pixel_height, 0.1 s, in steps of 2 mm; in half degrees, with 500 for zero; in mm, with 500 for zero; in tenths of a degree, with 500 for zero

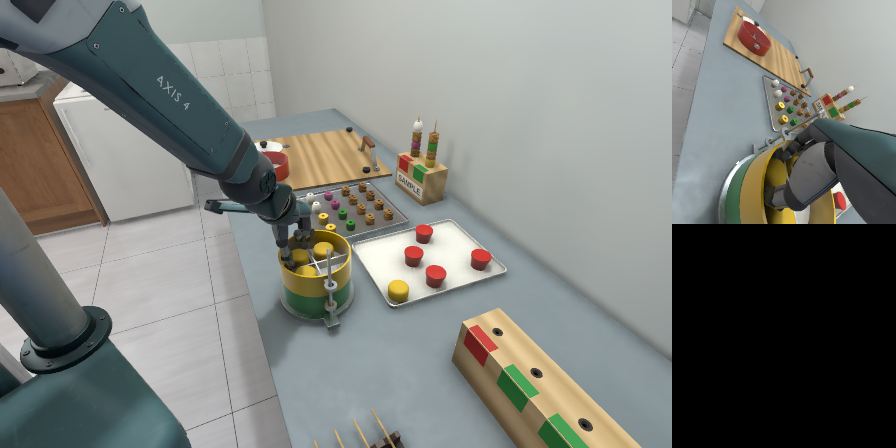R -84 433 514, 5 100 -8, 39 5 92, 28, tips 15 17 125, 15 76 125, 7 44 73. Base. Camera 1382, -1 58 81, 100 2 0

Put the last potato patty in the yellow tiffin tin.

R297249477500500500500t500501500i500500500m500500500 B500500500
